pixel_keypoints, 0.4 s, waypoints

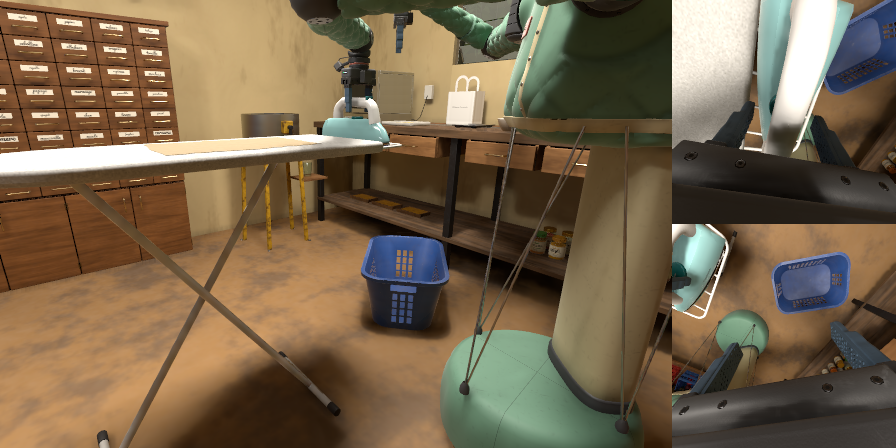R 235 -658 1382, 0 95 30, 12 -30 95, 110. L 73 -383 1225, 0 95 31, 79 -18 58, 70. Camera 981, 0 -95 -31

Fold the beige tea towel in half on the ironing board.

R563182500562232500561240500 L522252491531312492511311491
